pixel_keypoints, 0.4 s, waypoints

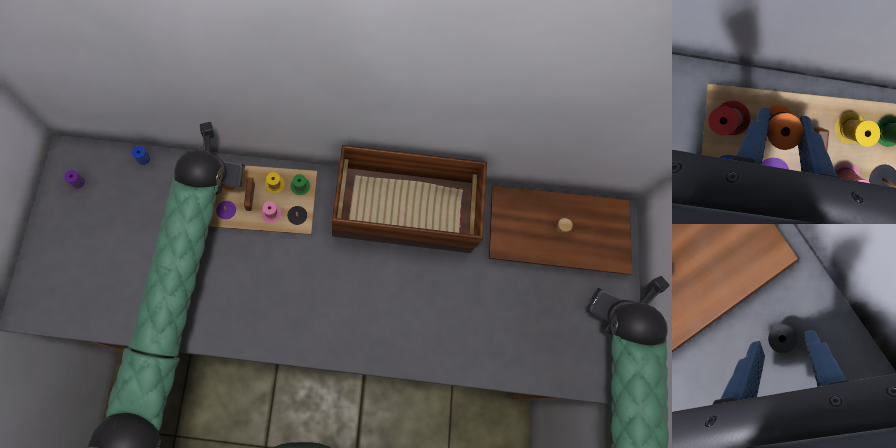R 577 167 1245, 20 -8 98, 88 46 -14, 44. L -244 -120 1318, 7 -12 99, 98 18 -5, 29. Camera 1288, 1 -30 -95

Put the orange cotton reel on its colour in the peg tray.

R780631530752601527779622527 L377423506401423506382418506
